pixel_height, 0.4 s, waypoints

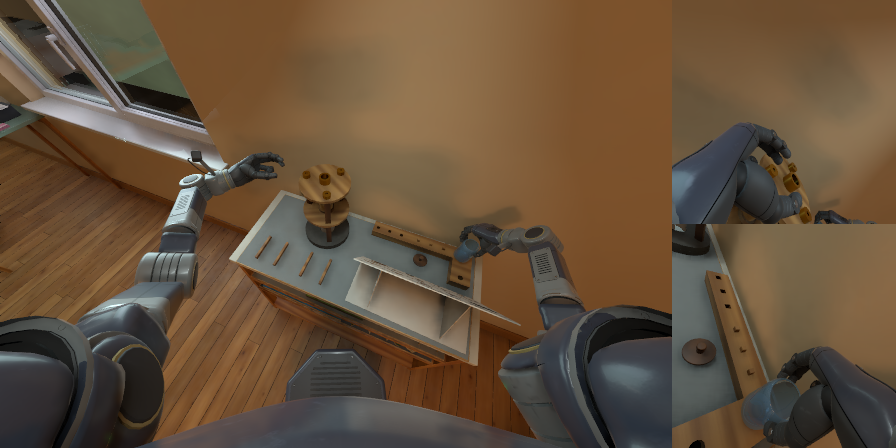R 485 711 399, 0 100 0, -30 0 95, 51, tips 15 12 124, 24 78 125, 6 79 125, -10 41 64, -21 39 58. L -181 461 529, 98 0 -19, -19 0 -98, 44, tips 14 -17 124, 24 -76 125, 6 -76 126, -10 -41 66, -21 -39 59. Base. Head -1 55. Camera 841, 0 82 57, 100 0 0

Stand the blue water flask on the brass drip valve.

R472240163500500500484t502525496i499487498m500487497r500500496l501501497 L276167379500500500499t500500500i500500500m500500500r500500500l500500500 B500500500 E500500
